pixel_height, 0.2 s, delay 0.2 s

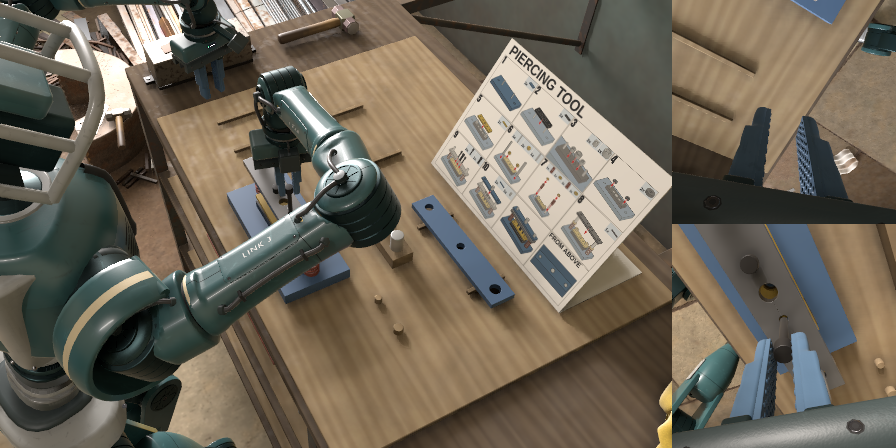R -87 882 834, -1 100 -1, 98 1 21, 14. L -236 837 1046, 0 100 0, -74 0 -67, 22. Base. Camera 1065, 0 76 65, 100 1 0

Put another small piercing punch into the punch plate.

R288188177500500500487 L211087228 B500500500
